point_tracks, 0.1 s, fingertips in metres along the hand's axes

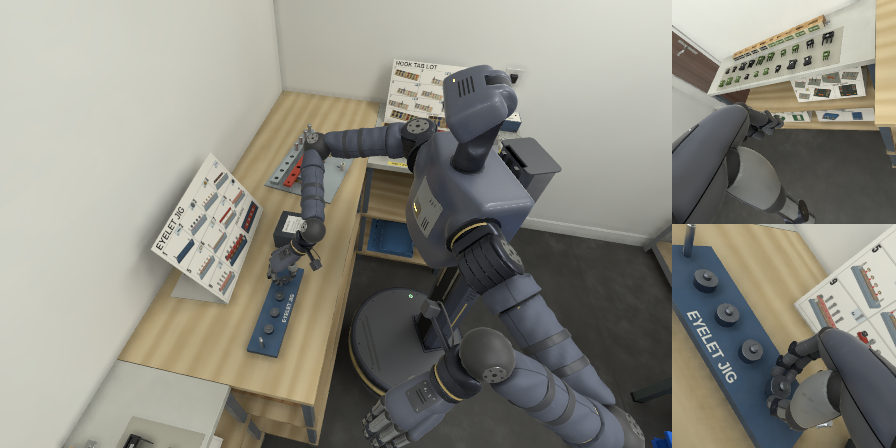R -165 178 1090, -2 65 76, -96 21 -21, 20, tips 15 29 124, 24 63 126, 6 64 125, -10 43 56, -22 42 51. L 109 334 605, -2 65 76, 91 -31 29, 96, tips 15 12 123, 21 -106 124, 4 -106 125, -13 -107 122, -28 -104 102. Base. Camera 990, 2 -65 -76
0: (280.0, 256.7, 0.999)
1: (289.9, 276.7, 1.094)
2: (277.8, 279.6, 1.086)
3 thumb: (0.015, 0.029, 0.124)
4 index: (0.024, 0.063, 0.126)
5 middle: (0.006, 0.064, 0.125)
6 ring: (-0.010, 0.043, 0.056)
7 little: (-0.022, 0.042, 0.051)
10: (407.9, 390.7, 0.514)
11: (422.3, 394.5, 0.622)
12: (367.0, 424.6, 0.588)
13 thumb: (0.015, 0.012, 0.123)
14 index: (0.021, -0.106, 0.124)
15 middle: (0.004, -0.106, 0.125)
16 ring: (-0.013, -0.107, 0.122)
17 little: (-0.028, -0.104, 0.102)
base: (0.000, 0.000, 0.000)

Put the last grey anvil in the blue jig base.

0: (280.2, 257.4, 1.000)
1: (287.8, 277.8, 1.093)
2: (280.2, 279.7, 1.088)
3 thumb: (0.018, 0.050, 0.117)
4 index: (0.022, 0.051, 0.122)
5 middle: (0.006, 0.055, 0.121)
6 ring: (-0.011, 0.042, 0.056)
7 little: (-0.021, 0.042, 0.051)
10: (408.0, 390.6, 0.514)
11: (422.4, 394.4, 0.622)
12: (367.2, 424.5, 0.588)
